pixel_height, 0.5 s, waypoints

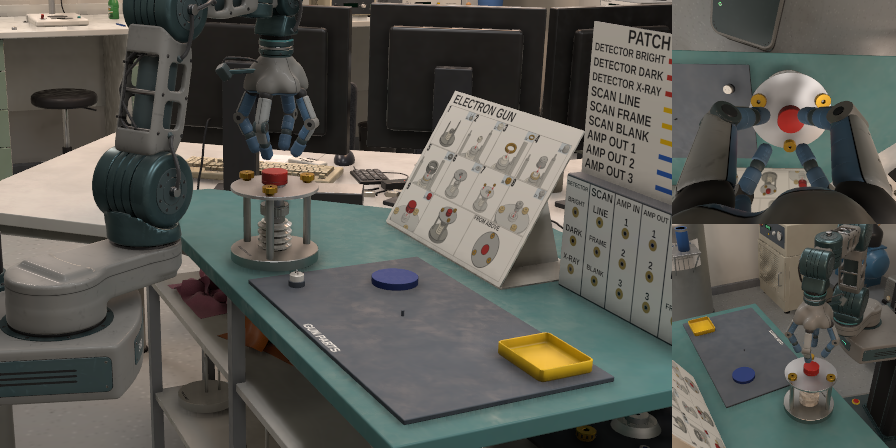R -99 411 1830, 0 100 0, 33 0 94, 57, tips 0 -38 158, 38 0 158, 0 38 158, -38 0 158. Base. Camera 625, 0 29 96, 100 -2 0

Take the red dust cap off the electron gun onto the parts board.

R272146210500500499500i500500500m500500500r500500500 B500500500
